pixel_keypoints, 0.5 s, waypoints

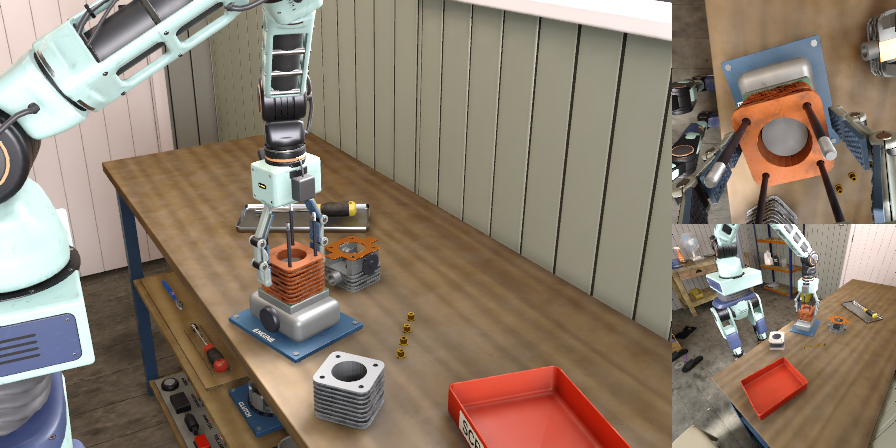R -73 67 1232, 3 91 41, 73 -30 61, 100. Base. Camera 680, -3 -91 -41

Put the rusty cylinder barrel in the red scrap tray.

R451458499434572508475545492
